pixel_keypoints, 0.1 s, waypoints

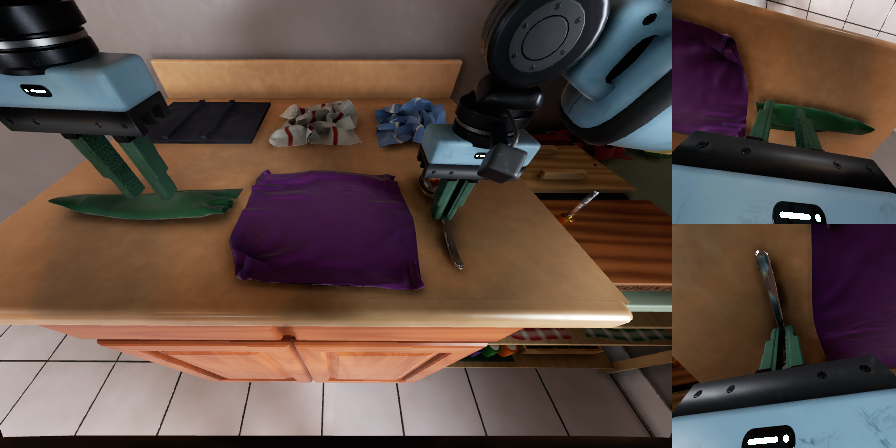R 163 -22 342, 0 67 74, -100 -4 4, 7. L -216 -44 257, -3 66 75, -100 -5 1, 29. Base. Head 0 49. Camera 1159, 0 -66 -75

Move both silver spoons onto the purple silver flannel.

R645348466614468477598467477 L214253500 E501500
